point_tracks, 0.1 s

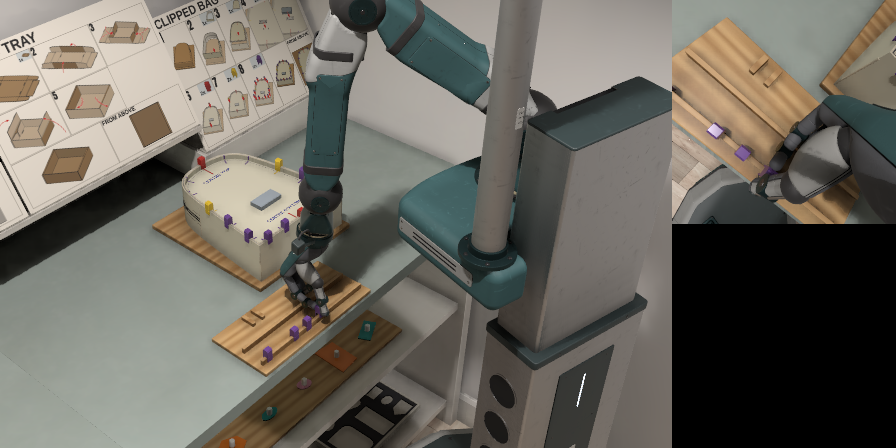R -41 152 1704, 35 91 21, -68 10 72, 9, tips 22 15 126, 20 39 113, 6 40 64. Base. Camera 1979, 1 -80 -60
0: (288.9, 246.7, 1.679)
1: (317.9, 306.0, 1.694)
2: (307.4, 306.6, 1.714)
3: (0.022, 0.015, 0.126)
4: (0.020, 0.039, 0.113)
5: (0.006, 0.040, 0.064)
base: (0.000, 0.000, 0.000)

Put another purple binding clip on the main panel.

0: (288.0, 230.8, 1.674)
1: (314.3, 291.3, 1.690)
2: (307.3, 291.6, 1.705)
3: (0.021, 0.020, 0.125)
4: (0.020, 0.037, 0.111)
5: (0.006, 0.040, 0.063)
